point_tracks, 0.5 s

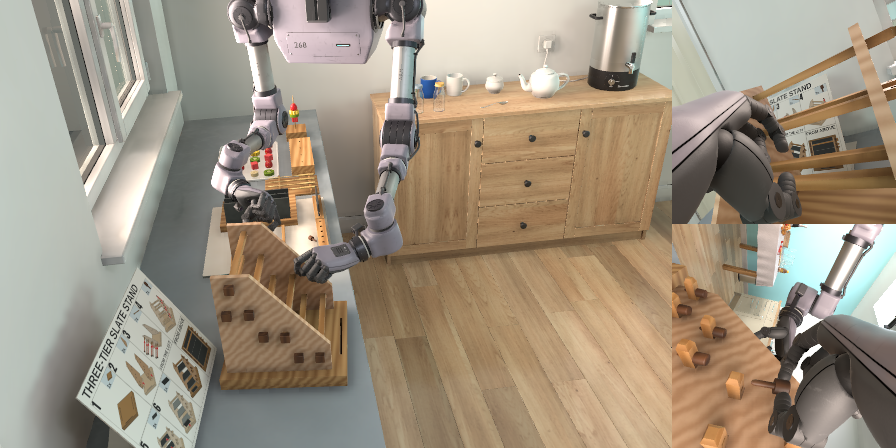R -194 20 1645, 2 80 -60, 97 -15 -18, 3, tips 16 33 108, 22 57 109, 5 45 63, -12 43 57, -28 40 51. L -74 136 1558, -59 73 34, 71 26 66, 11, tips 15 -28 108, 22 -65 109, 5 -44 74, -11 -40 66, -27 -38 59. Base. Camera 1083, -6 -86 -50
0: (262.0, 194.7, 1.717)
1: (255.2, 231.5, 1.647)
2: (263.8, 230.2, 1.643)
3: (0.016, 0.033, 0.108)
4: (0.022, 0.057, 0.109)
5: (0.005, 0.045, 0.063)
6: (-0.012, 0.043, 0.057)
7: (-0.028, 0.040, 0.051)
10: (333.4, 243.1, 1.517)
11: (309.1, 280.1, 1.568)
12: (299.7, 277.5, 1.548)
13: (0.015, -0.028, 0.108)
14: (0.022, -0.065, 0.109)
15: (0.005, -0.044, 0.074)
16: (-0.011, -0.040, 0.066)
17: (-0.027, -0.038, 0.059)
base: (0.000, 0.000, 0.000)

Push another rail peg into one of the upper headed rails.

0: (266.6, 201.6, 1.728)
1: (258.5, 233.5, 1.643)
2: (266.1, 232.6, 1.641)
3: (0.016, 0.035, 0.107)
4: (0.022, 0.055, 0.108)
5: (0.005, 0.044, 0.068)
6: (-0.012, 0.042, 0.059)
7: (-0.028, 0.039, 0.054)
10: (333.5, 243.1, 1.516)
11: (309.2, 280.0, 1.567)
12: (299.9, 277.5, 1.547)
14: (0.022, -0.064, 0.109)
16: (-0.011, -0.040, 0.065)
17: (-0.027, -0.037, 0.058)
